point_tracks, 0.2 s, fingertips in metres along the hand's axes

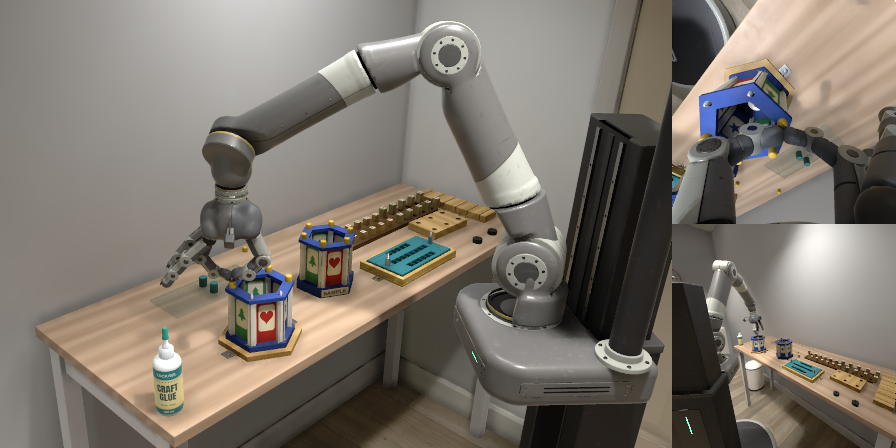R -203 104 1332, -8 87 49, -100 -5 -7, 0, tips 0 -12 158, 30 118 163, 0 8 160, -30 116 163. Base. Camera 788, 4 -91 -40
0: (230.4, 222.9, 1.273)
1: (235.5, 276.9, 1.333)
2: (225.1, 276.5, 1.332)
3 thumb: (0.000, -0.012, 0.158)
4 index: (0.030, 0.118, 0.163)
5 middle: (0.000, 0.008, 0.160)
6 ring: (-0.030, 0.116, 0.163)
base: (0.000, 0.000, 0.000)

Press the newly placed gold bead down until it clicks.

0: (231.1, 225.7, 1.276)
1: (236.1, 279.4, 1.336)
2: (225.8, 279.0, 1.335)
3 thumb: (0.000, -0.010, 0.157)
4 index: (0.030, 0.112, 0.167)
5 middle: (0.000, 0.004, 0.158)
6 ring: (-0.030, 0.112, 0.167)
